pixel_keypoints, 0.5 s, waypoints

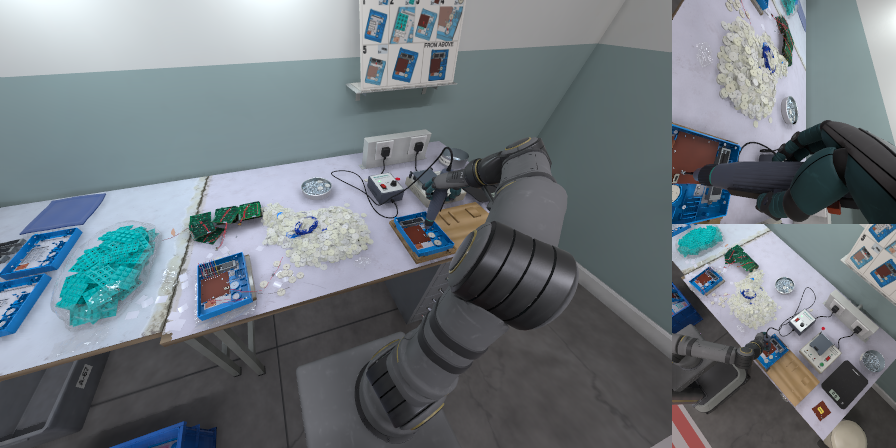R 285 -76 622, 17 34 93, -92 -28 27, 31, tips 12 15 105, 20 58 105, 6 59 105. Base. Head -17 45. Camera 573, 0 -71 -71

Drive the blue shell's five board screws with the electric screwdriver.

R615423494608461499594455493t500519495i498489497m500489496
